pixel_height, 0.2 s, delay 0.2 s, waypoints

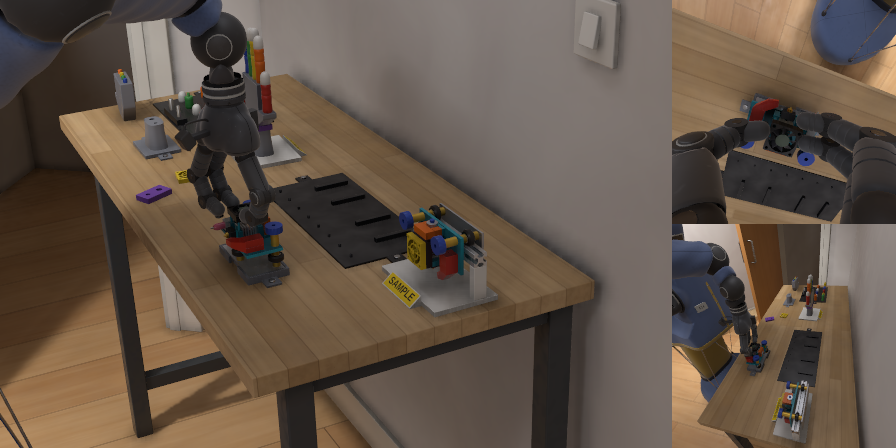R -179 675 1481, 0 100 -1, -65 1 76, 32, tips 0 -28 158, 15 23 159, -15 29 160. Base. Camera 759, -2 42 91, 100 5 0

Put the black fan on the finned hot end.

R236217081500499500486t500502499i500501500m500496499 B500501500
